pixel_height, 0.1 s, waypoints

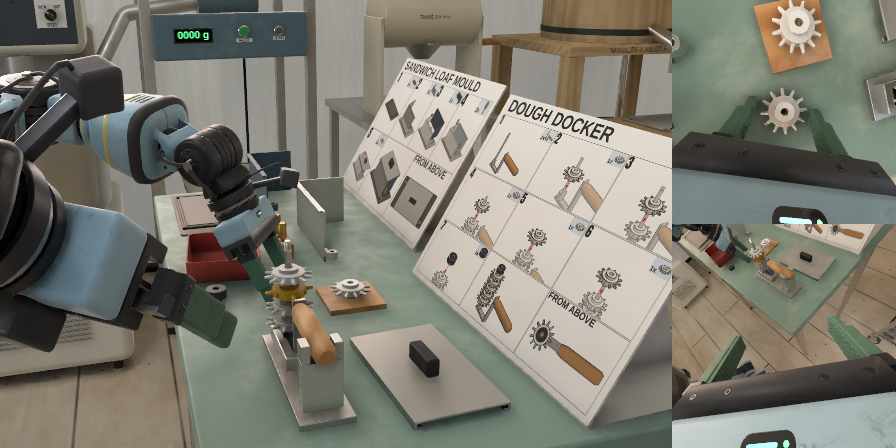R -128 199 413, 25 65 71, 93 5 -37, 110. L -81 418 935, 45 89 -10, -21 -1 -98, 69. Camera 434, 0 33 94, 100 1 0

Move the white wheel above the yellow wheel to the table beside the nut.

L279272036
